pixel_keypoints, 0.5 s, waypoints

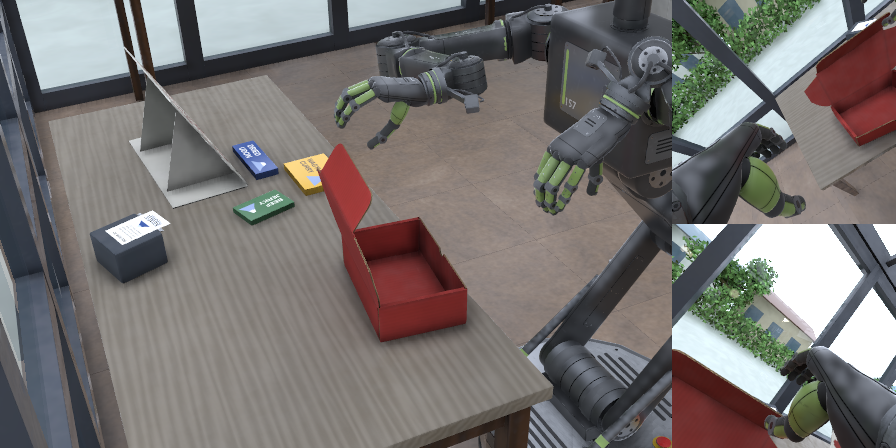R 40 -165 1447, -64 72 25, -72 -46 -51, 60, tips 15 9 124, 21 84 126, 4 84 125, -13 85 122, -28 87 109. L 351 -46 1224, 5 84 54, 93 -23 28, 70, tips 15 -4 125, 21 -89 126, 4 -90 126, -12 -89 121, -27 -92 108. Base. Camera 975, -7 -84 -54

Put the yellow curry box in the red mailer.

R566282500537375499507342501t500499500i500500500m500500500r500500500 L738347499756444500703465499t500500500i500499500m500500500r500500500l500500500 B500500500
